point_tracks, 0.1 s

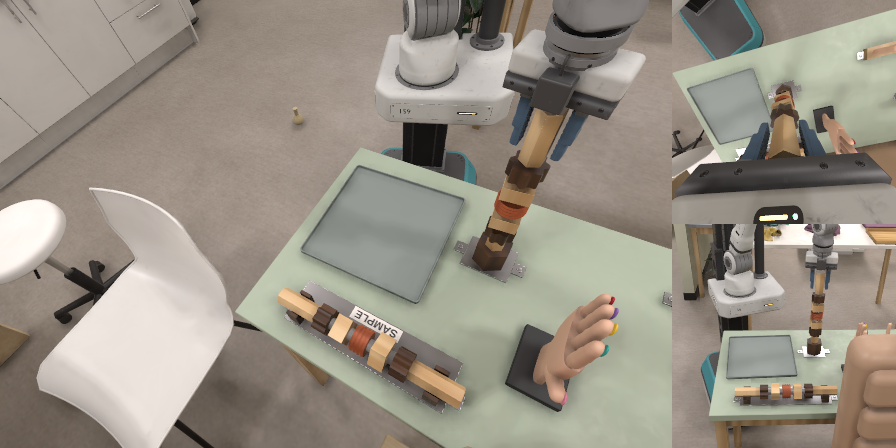R 258 -105 454, 14 56 82, 75 48 -46, 42. Camera 656, -14 -56 -82
0: (576.5, 50.2, 0.356)
1: (514.0, 131.4, 0.469)
2: (563.1, 149.6, 0.440)

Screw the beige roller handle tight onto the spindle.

0: (576.5, 50.4, 0.356)
1: (511.4, 139.8, 0.461)
2: (564.8, 140.9, 0.448)
